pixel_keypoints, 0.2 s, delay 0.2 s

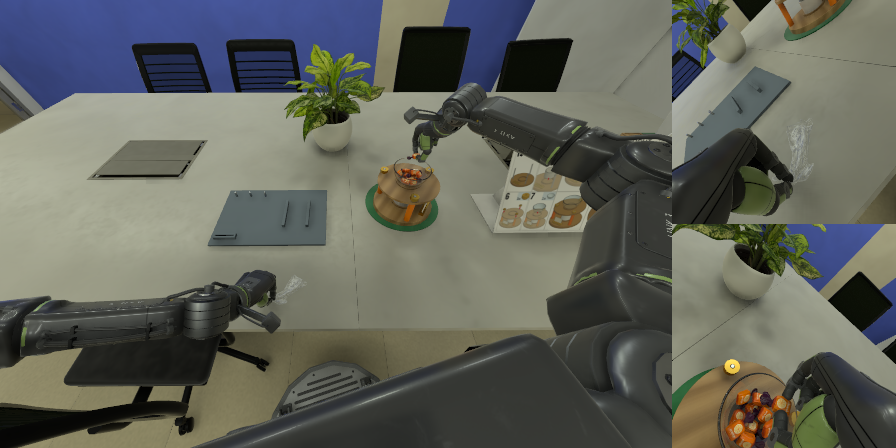R 249 -203 687, 0 64 77, -5 -76 64, 5, tips 19 32 107, 18 61 109, 7 44 68, -10 42 60, -21 41 54. L -171 198 584, 0 64 77, -26 74 -62, 0, tips 11 -45 123, 17 -56 127, 6 -45 63, -11 -43 56, -22 -42 51. Base. Head -16 50. Camera 605, 0 -64 -77

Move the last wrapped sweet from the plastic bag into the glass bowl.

R590361545580416544578413535t500504498i501496498m500500500r500500500l500500499 L422581500431619495437604504t507473486i506537481m500500500r500500500l500500500 B500500500
